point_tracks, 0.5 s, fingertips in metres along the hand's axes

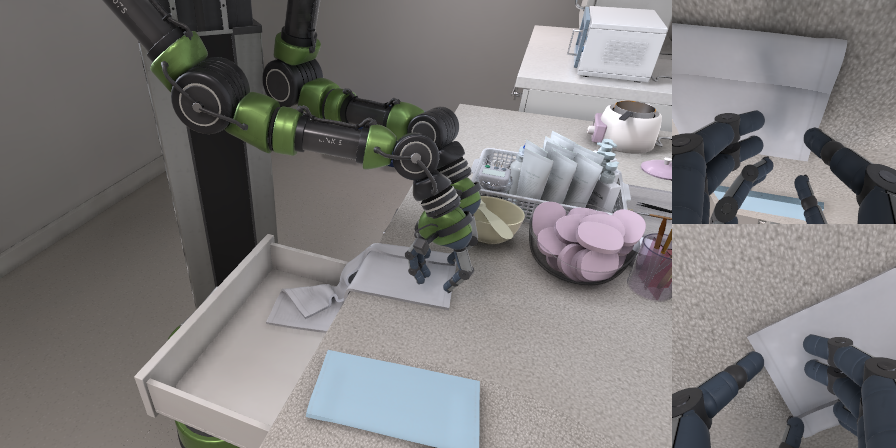R 181 99 869, -2 82 57, -81 -35 48, 32, tips 0 -25 146, 12 24 147, -12 24 147. L 201 56 930, -20 94 27, 95 26 -19, 32, tips 0 25 145, 12 -24 146, -12 -24 146. Camera 1375, 0 -83 -55
0: (444.7, 222.8, 0.801)
1: (448.2, 283.5, 0.857)
2: (422.1, 271.9, 0.882)
3 thumb: (0.000, -0.025, 0.146)
4 index: (0.012, 0.024, 0.147)
5 middle: (-0.012, 0.024, 0.147)
10: (455.5, 192.4, 0.897)
11: (452.1, 255.5, 0.925)
12: (425.5, 248.2, 0.935)
13 thumb: (0.000, 0.025, 0.145)
14 index: (0.012, -0.024, 0.146)
15 middle: (-0.012, -0.024, 0.146)

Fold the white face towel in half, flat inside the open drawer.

0: (441.9, 238.7, 0.819)
1: (445.6, 297.2, 0.875)
2: (419.9, 285.5, 0.900)
10: (453.5, 207.3, 0.915)
11: (450.3, 268.8, 0.943)
12: (424.2, 261.6, 0.953)
14 index: (0.012, -0.025, 0.147)
15 middle: (-0.012, -0.025, 0.147)
